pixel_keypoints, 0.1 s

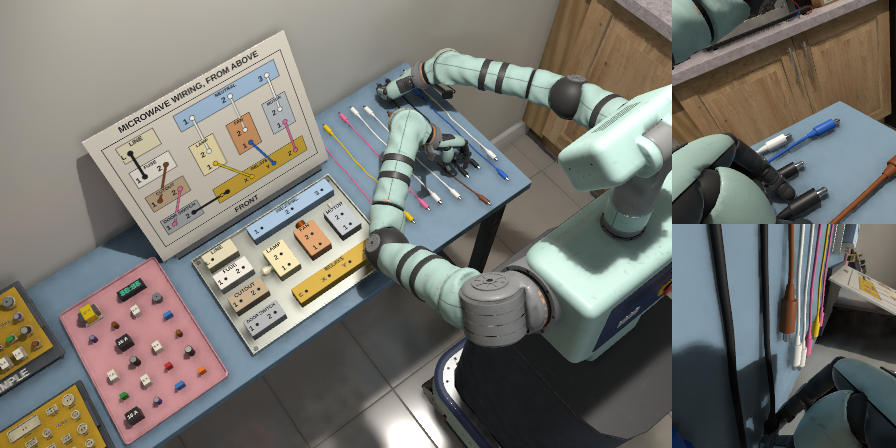R 122 -348 1628, -40 -23 89, -81 53 -23, 0, tips 12 31 104, 13 49 106, 5 37 56. L 293 -132 1502, 31 72 62, -81 54 -23, 11, tips 13 -23 104, 13 -56 105, 5 -36 62. Base. Camera 1289, -6 -47 -88

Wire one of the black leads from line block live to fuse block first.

R571288479550283480544289480t501511497i502488496m500500498 L613353499t500500500i500500500m500500500 B500500500
